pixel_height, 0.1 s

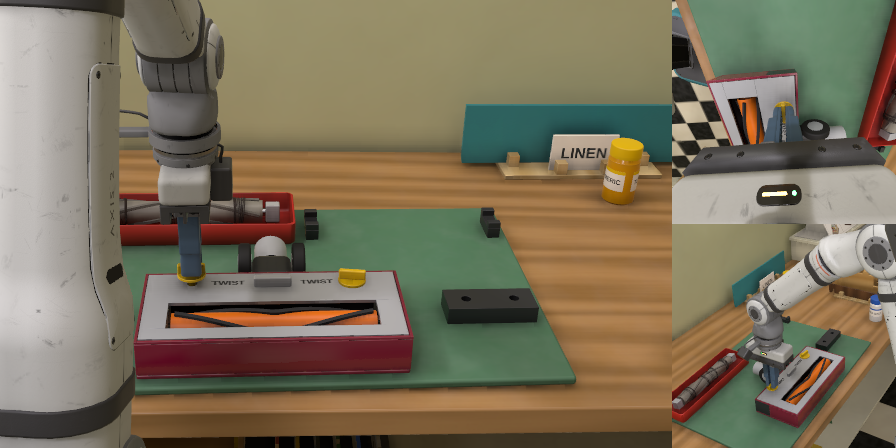R -135 503 857, 1 100 1, -8 -1 100, 5. Base. Camera 587, 2 47 88, 100 -3 0

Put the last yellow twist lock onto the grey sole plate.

R191266076500500500495 B500500500
